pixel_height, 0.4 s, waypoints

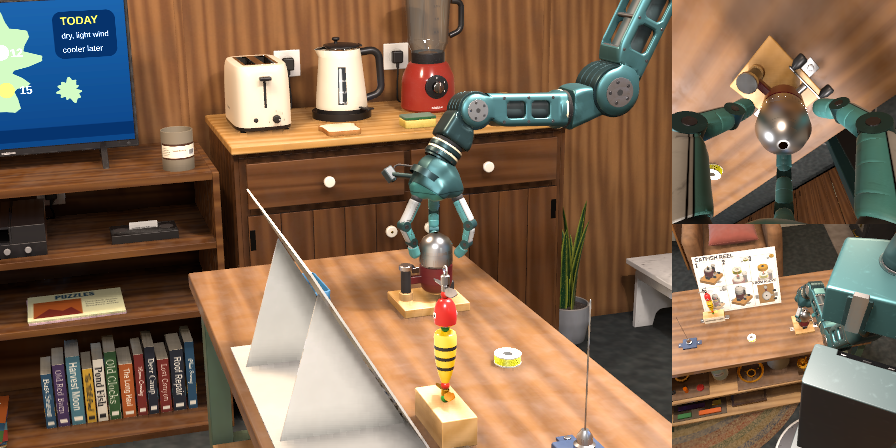R 159 588 1806, 0 100 0, 87 0 49, 69, tips 0 -43 152, 37 21 153, -37 22 152. Base. Camera 697, -1 29 96, 100 3 0

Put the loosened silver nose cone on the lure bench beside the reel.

R435245109501501500497t500503500i497499500m502499500 B500500500
